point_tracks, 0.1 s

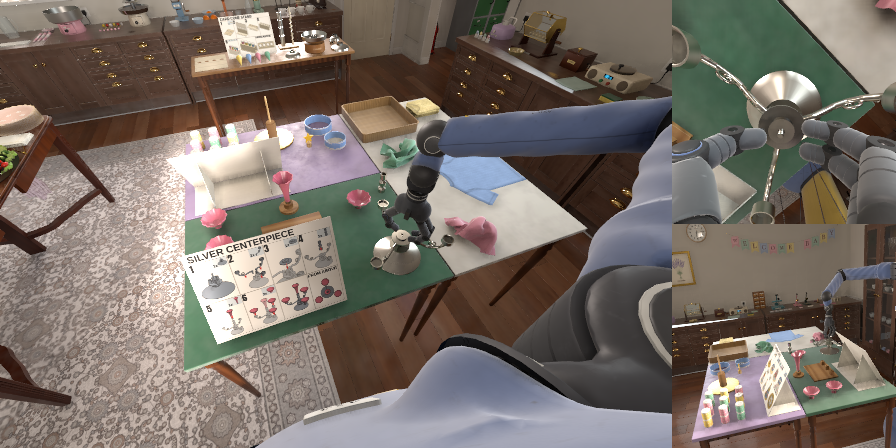R 231 33 934, -1 64 77, 84 42 -33, 39, tips 0 -32 158, 15 30 160, -15 30 160. Base. Head -24 49. Camera 867, -2 -65 -76
0: (410.8, 208.7, 0.842)
1: (394.9, 228.9, 0.944)
2: (410.9, 236.4, 0.925)
3: (0.000, -0.032, 0.158)
4: (0.015, 0.030, 0.160)
5: (-0.015, 0.030, 0.160)
base: (0.000, 0.000, 0.000)
head: (-0.418, 0.855)

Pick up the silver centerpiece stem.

0: (411.7, 203.8, 0.825)
1: (395.5, 224.9, 0.928)
2: (411.8, 232.4, 0.908)
